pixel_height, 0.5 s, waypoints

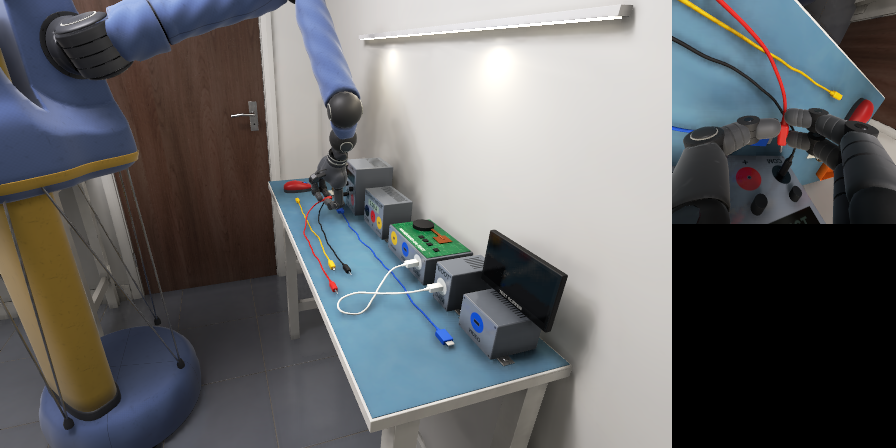R -36 443 1148, -21 87 44, -57 -48 67, 4, tips 0 -15 158, 15 10 159, -15 13 160. Base. Camera 491, 0 42 91, 100 0 0

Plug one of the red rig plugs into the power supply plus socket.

R336202040509541515496t500521485i500484490m500481489 B500500500
